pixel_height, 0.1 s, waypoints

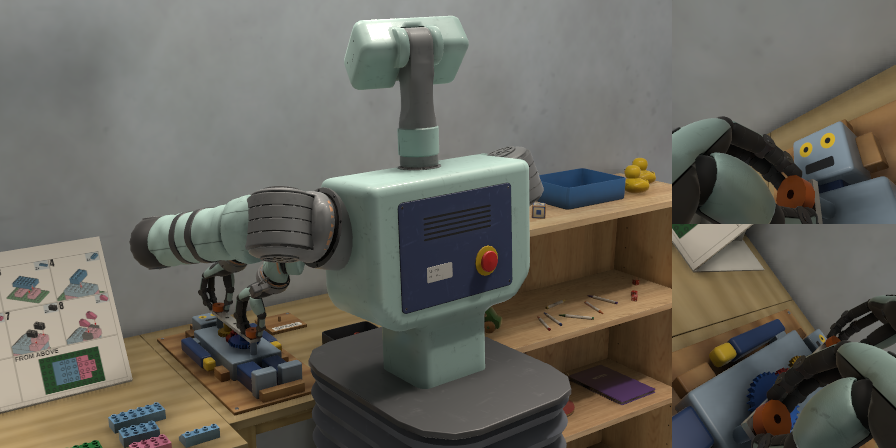R -176 655 1594, 0 100 0, -69 0 72, 25, tips 12 21 104, 21 58 105, 6 59 105. L -260 655 1738, 0 100 0, 85 0 -53, 22, tips 13 -22 105, 20 -56 106, 6 -57 106. Base. Camera 754, 0 27 96, 100 2 0

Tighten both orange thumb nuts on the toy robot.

R252329099500476500505t501498500i500500500m500502500 L218304100499526499484t501480494i499509497m499510496 B500500500
